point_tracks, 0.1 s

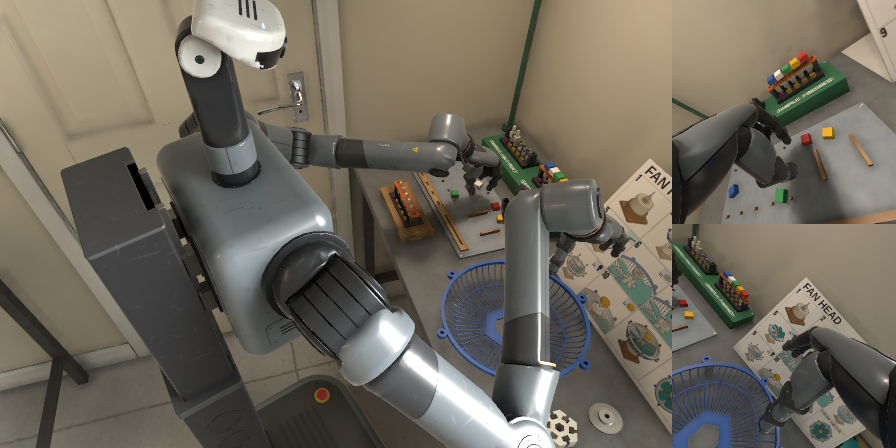R 438 55 885, 7 69 72, 86 -41 31, 96, tips 17 -13 122, 29 106 123, 6 107 125, -18 107 121. L 359 -92 1209, 10 69 72, -91 36 -22, 16, tips 17 -23 123, 25 -68 124, 6 -44 75, -13 -40 66. Base. Camera 897, -7 -69 -72
0: (596.9, 205.8, 0.799)
1: (553.0, 267.0, 0.867)
2: (598.0, 239.9, 0.903)
3: (0.017, -0.013, 0.122)
4: (0.029, 0.106, 0.123)
5: (0.006, 0.107, 0.125)
6: (-0.018, 0.107, 0.121)
10: (485.6, 147.3, 1.123)
11: (473.4, 188.4, 1.205)
12: (485.6, 183.5, 1.213)
13: (0.017, -0.023, 0.123)
14: (0.025, -0.068, 0.124)
15: (0.006, -0.044, 0.075)
16: (-0.013, -0.040, 0.066)
base: (0.000, 0.000, 0.000)

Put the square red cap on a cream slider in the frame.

0: (596.8, 205.8, 0.799)
1: (552.9, 267.0, 0.867)
2: (597.9, 239.9, 0.903)
10: (496.5, 150.3, 1.127)
11: (484.8, 190.8, 1.210)
12: (495.5, 186.4, 1.216)
13: (0.017, -0.027, 0.122)
14: (0.025, -0.063, 0.123)
15: (0.006, -0.044, 0.073)
16: (-0.013, -0.040, 0.065)
